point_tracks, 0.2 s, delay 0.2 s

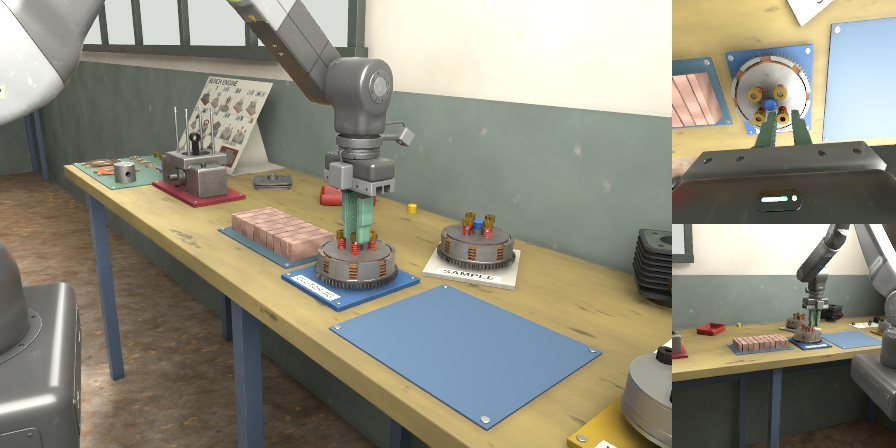R 32 13 841, -2 95 31, 63 25 -74, 21. Base. Camera 360, 2 -95 -31
0: (357.9, 155.5, 0.804)
1: (347.2, 228.0, 0.856)
2: (364.2, 234.9, 0.826)
base: (0.000, 0.000, 0.000)

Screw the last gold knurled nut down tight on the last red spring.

0: (365.7, 154.4, 0.813)
1: (354.7, 226.3, 0.864)
2: (371.7, 233.0, 0.835)
base: (0.000, 0.000, 0.001)
